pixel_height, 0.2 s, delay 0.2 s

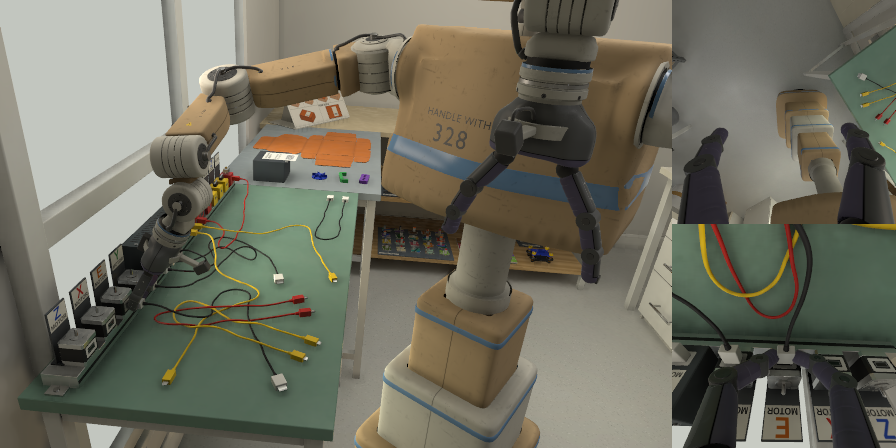R -340 527 773, -45 89 1, -6 -1 -100, 13, tips 0 -13 145, 0 16 145. L 198 220 453, 0 100 0, -77 0 64, 126, tips 0 75 146, 0 -74 147. Base. Camera 583, 2 42 91, 100 -5 0

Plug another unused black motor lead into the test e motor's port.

R132297056500501501487t500535476i500451462 L515243362500500500500 B500500500
